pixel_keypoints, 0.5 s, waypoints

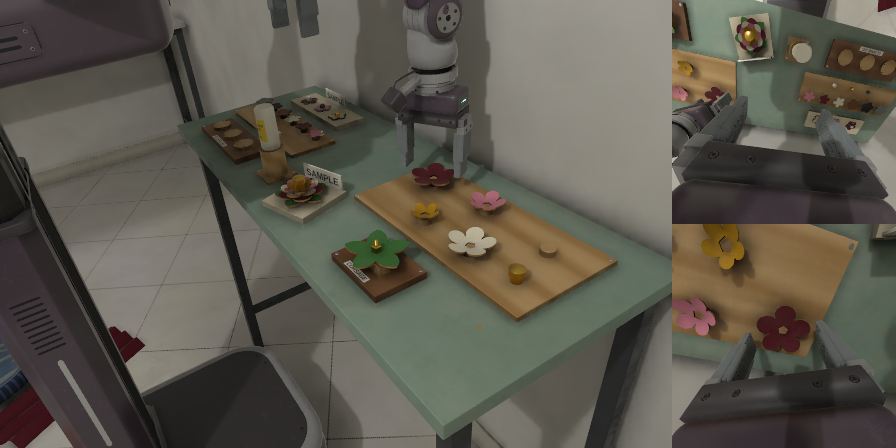R 155 -99 805, 11 83 55, -81 -24 53, 82. L -67 -318 799, 11 83 55, -50 -43 75, 94. Base. Camera 423, -11 -83 -55

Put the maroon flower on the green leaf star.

R595310511 L445106500442193500474207500 B500500500
